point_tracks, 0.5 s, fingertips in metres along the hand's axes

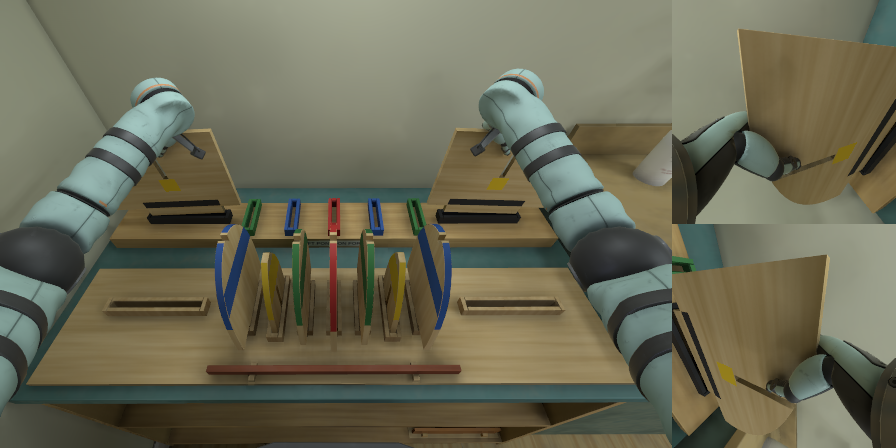R 374 -170 663, 64 51 58, -11 -68 73, 5, tips 15 28 105, 17 47 105, 2 45 105. L -386 -166 664, -63 52 58, 1 75 -66, 6, tips 14 -27 104, 17 -46 105, 4 -46 104. Base. Head 0 42. Camera 650, 0 -68 -73
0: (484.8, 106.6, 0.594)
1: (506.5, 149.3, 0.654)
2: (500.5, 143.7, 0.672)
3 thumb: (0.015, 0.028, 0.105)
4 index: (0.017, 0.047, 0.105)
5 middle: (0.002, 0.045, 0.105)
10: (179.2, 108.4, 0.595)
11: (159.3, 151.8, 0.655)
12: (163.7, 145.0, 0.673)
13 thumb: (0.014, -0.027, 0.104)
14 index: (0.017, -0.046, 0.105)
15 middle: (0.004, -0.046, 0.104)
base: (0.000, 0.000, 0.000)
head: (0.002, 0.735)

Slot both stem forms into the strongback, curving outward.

0: (484.5, 110.8, 0.599)
1: (505.4, 152.1, 0.661)
2: (500.8, 147.6, 0.675)
3 thumb: (0.017, 0.057, 0.091)
4 index: (0.017, 0.029, 0.097)
5 middle: (0.004, 0.036, 0.100)
10: (180.0, 112.4, 0.600)
11: (160.5, 154.2, 0.662)
12: (163.9, 149.0, 0.675)
13 thumb: (0.017, -0.054, 0.092)
14 index: (0.016, -0.027, 0.096)
15 middle: (0.003, -0.039, 0.100)
